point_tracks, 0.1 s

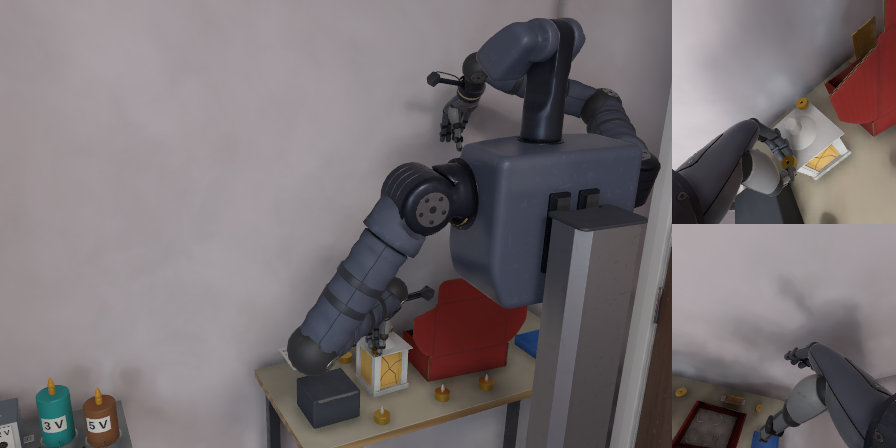R 296 -210 1664, -1 95 32, -16 -32 93, 96, tips 15 -12 123, 21 106 124, 4 106 125, -13 107 122, -28 104 102. L 100 299 1593, 0 94 34, 34 32 -88, 14, tips 17 -33 123, 24 -62 125, 7 -63 124, -10 -43 56, -22 -42 51. Camera 1721, 0 -95 -33
0: (453.9, 93.5, 1.625)
1: (458.5, 145.7, 1.610)
2: (443.6, 136.5, 1.718)
3: (0.015, -0.012, 0.123)
4: (0.021, 0.106, 0.124)
5: (0.004, 0.106, 0.125)
6: (-0.013, 0.107, 0.122)
7: (-0.028, 0.104, 0.102)
10: (376.8, 301.2, 1.552)
11: (378.5, 348.8, 1.578)
12: (372.9, 342.1, 1.608)
13: (0.017, -0.033, 0.123)
14: (0.024, -0.062, 0.125)
15: (0.007, -0.063, 0.124)
16: (-0.010, -0.043, 0.056)
17: (-0.022, -0.042, 0.051)

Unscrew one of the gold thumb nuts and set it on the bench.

0: (453.5, 93.6, 1.626)
1: (458.2, 145.8, 1.611)
2: (443.3, 136.6, 1.719)
10: (376.7, 302.0, 1.553)
11: (376.7, 348.3, 1.584)
12: (373.4, 344.2, 1.602)
13: (0.017, -0.038, 0.121)
14: (0.024, -0.059, 0.124)
15: (0.006, -0.061, 0.123)
17: (-0.021, -0.041, 0.051)
